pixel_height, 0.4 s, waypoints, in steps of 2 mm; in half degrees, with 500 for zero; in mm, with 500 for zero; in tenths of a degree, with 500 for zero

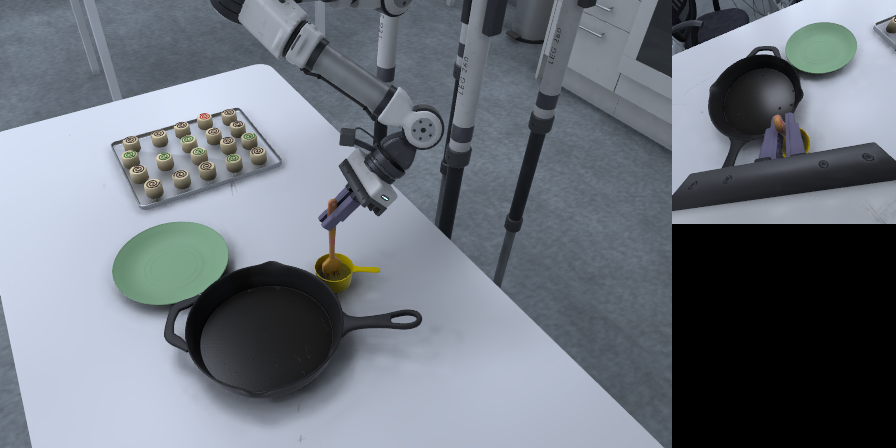R -13 679 739, -68 69 -24, -33 0 94, 6. Base. Camera 1590, 0 68 73, 100 0 0

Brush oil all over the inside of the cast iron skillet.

R327219455500500500494 B500500500
